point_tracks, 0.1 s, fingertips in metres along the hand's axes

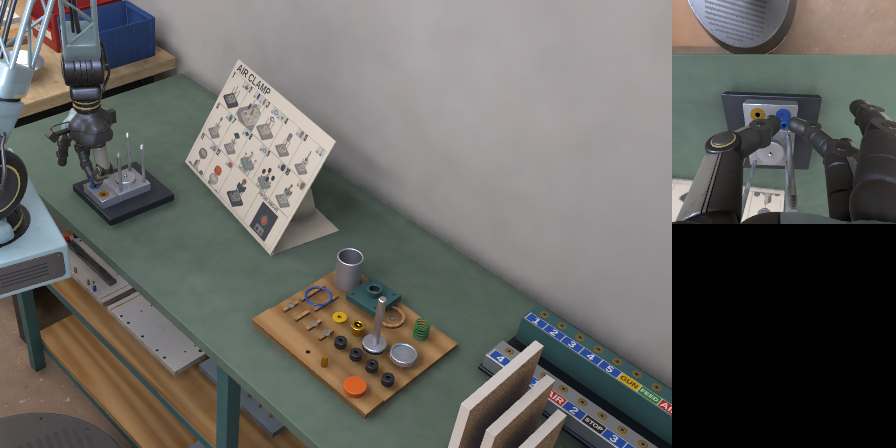R -563 -117 1869, -10 78 61, -67 -51 54, 7, tips 0 -16 175, 30 94 176, 0 14 177, -30 94 176. Camera 1187, 10 -78 -61
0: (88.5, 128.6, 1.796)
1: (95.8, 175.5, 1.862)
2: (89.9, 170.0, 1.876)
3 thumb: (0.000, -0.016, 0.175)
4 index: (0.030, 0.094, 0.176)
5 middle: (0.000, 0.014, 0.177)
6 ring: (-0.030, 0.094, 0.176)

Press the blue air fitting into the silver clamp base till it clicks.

0: (88.5, 130.6, 1.798)
1: (95.1, 176.7, 1.866)
2: (90.7, 172.6, 1.877)
3 thumb: (0.000, 0.006, 0.164)
5 middle: (0.000, -0.019, 0.159)
